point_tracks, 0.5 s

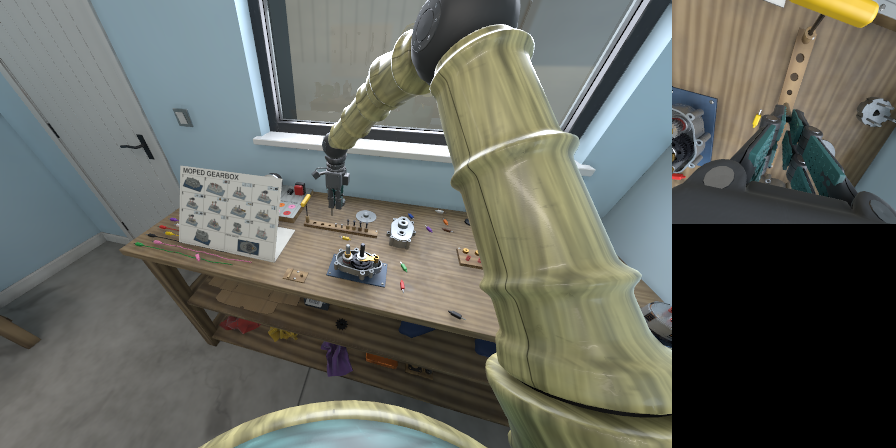R -1 -81 880, 0 77 63, 26 -61 75, 8. Base. Camera 618, 0 -79 -62
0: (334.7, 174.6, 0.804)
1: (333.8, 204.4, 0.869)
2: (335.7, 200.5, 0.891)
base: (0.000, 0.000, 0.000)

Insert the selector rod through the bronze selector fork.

0: (359.7, 181.7, 0.725)
1: (356.9, 213.3, 0.793)
2: (357.9, 210.1, 0.808)
